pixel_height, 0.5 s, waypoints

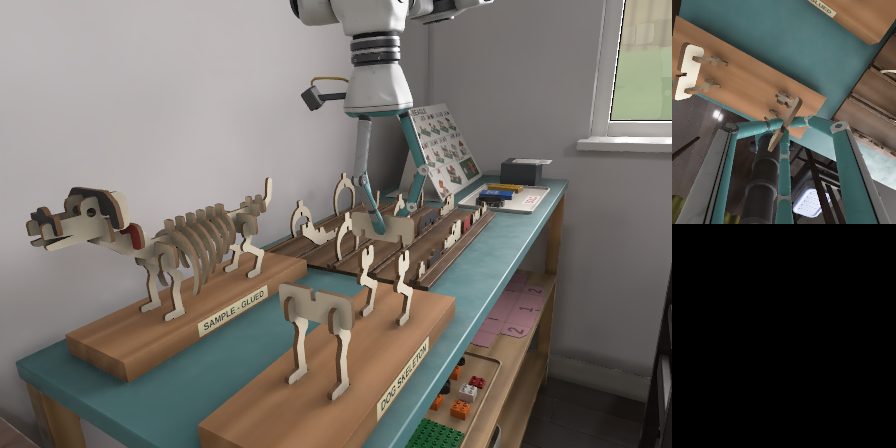R 55 180 578, 3 100 0, 56 -1 83, 7, tips 0 -7 200, 10 6 198, -9 6 199. Base. Camera 342, -1 29 96, 100 5 0

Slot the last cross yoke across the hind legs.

R383229158500498500496t500518494i495488496m506487496 B500500500
